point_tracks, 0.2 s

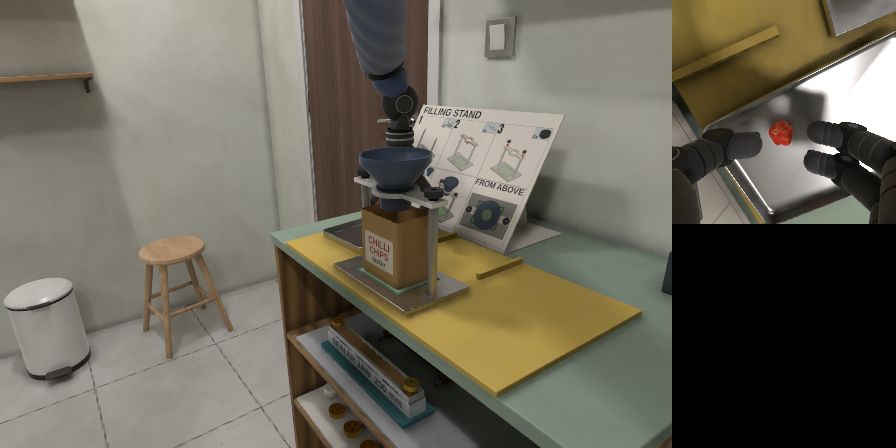R 144 -5 1023, 5 94 34, -99 7 -7, 38, tips 0 -31 158, 15 30 161, -15 30 160. Base. Camera 386, -5 -94 -34
0: (398.3, 169.3, 0.982)
1: (410.8, 220.0, 1.024)
2: (385.7, 221.9, 1.021)
3: (0.000, -0.031, 0.158)
4: (0.015, 0.030, 0.161)
5: (-0.015, 0.030, 0.160)
base: (0.000, 0.000, 0.000)

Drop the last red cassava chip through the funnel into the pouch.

0: (398.9, 174.3, 0.986)
1: (410.8, 224.6, 1.029)
2: (386.9, 226.5, 1.025)
3: (0.000, -0.029, 0.157)
4: (0.015, 0.028, 0.160)
5: (-0.015, 0.028, 0.159)
